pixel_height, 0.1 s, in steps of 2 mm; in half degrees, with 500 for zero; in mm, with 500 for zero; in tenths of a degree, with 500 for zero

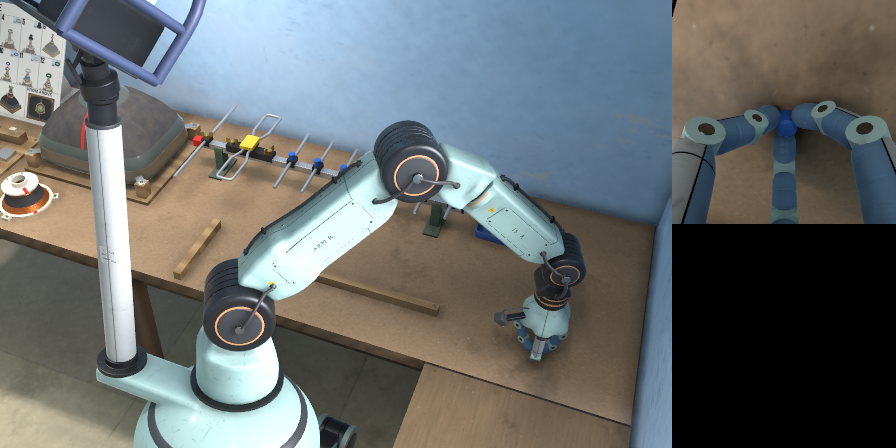R 395 1179 920, 1 100 1, 32 -1 95, 12, tips 0 -12 147, 13 8 146, -12 8 147. Base. Camera 1915, 0 68 74, 100 0 0

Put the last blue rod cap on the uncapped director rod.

R535347371500500500488t500510494i487492492m513492492
